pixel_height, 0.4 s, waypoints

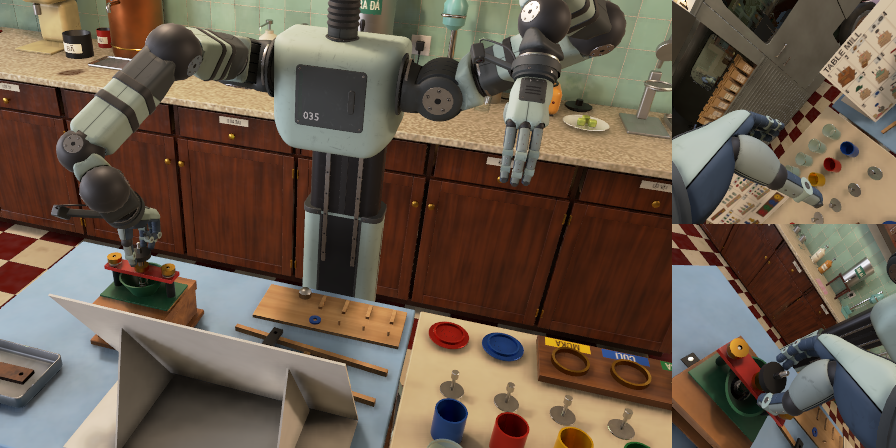R -319 595 884, 0 100 1, 17 -1 99, 44, tips 12 11 105, 20 68 106, 5 68 106, -8 34 55. L 263 331 761, 0 100 0, 25 0 97, 81, tips 13 10 103, 18 -89 104, 3 -89 105, -11 -90 102. Base. Camera 776, 3 51 86, 100 -6 0

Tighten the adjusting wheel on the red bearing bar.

R138250181500501500498t500502500i500498500m500497500r500500500 L506160445500500500500 B500500500
